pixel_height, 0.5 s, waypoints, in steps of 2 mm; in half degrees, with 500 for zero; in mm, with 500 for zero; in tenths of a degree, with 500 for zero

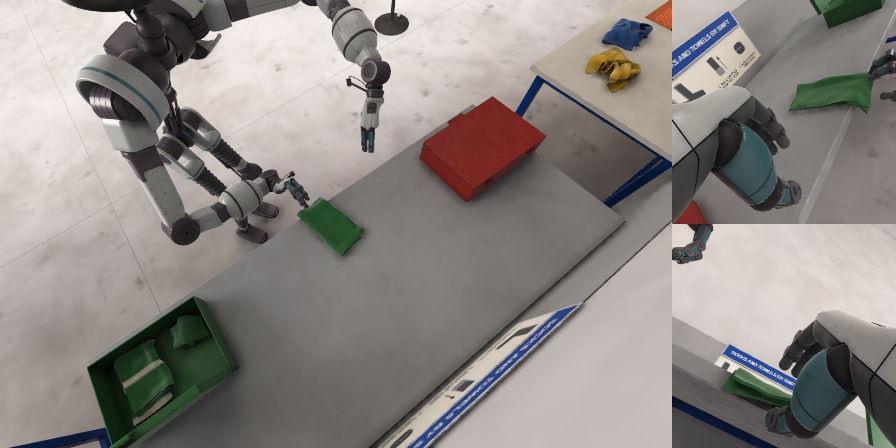R -215 1168 657, 66 18 -73, 13 -98 -13, 56, tips 21 20 153, 30 96 154, 6 96 155. L 53 1013 831, -1 98 -17, 8 17 98, 48, tips 21 -24 154, 30 -92 155, 6 -93 155. Base. Camera 1988, -6 90 42, 100 7 0

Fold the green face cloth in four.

R309206410500499500501t500500500i500500500 L367141488500500500501t500500500i500499500m500500500 B500500500
